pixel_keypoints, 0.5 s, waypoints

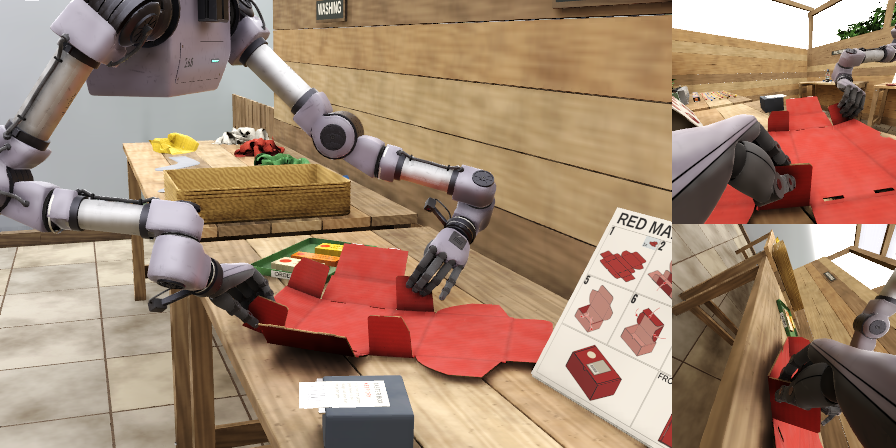R -144 169 1372, 56 76 34, 6 -44 89, 0, tips 16 49 124, 22 66 124, 5 58 129, -12 58 122, -30 59 110. L 151 117 1533, -60 80 4, 6 0 100, 0, tips 14 -36 124, 20 -48 125, 5 -49 124, -11 -50 122, -39 -100 104. Base. Camera 523, 1 -97 -23

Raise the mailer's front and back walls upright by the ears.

R407545485427638495430627494t504535480i500500500m500468480r500498499l500500500 L589499503565582500565582500t507461478i498522488m500510494r501507497l500500500 B500500500
